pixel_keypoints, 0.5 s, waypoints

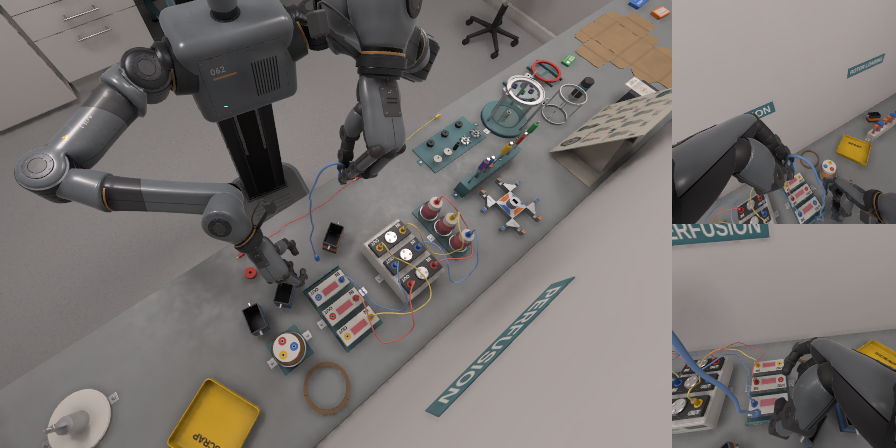R -88 93 771, 50 7 86, 25 94 -22, 19, tips 17 21 108, 26 71 109, 6 43 73, -13 41 65. L 16 -83 487, -42 51 75, -47 -83 30, 0, tips 16 -37 123, 24 -56 127, 6 -41 120, -14 -43 56. Base. Camera 1780, 6 -40 -92

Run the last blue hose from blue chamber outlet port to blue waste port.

R429559500460542501465570499t500497499i500504499m500501502r500499502 L553328502t512455472i497539478m500514488r500500500 B500500500
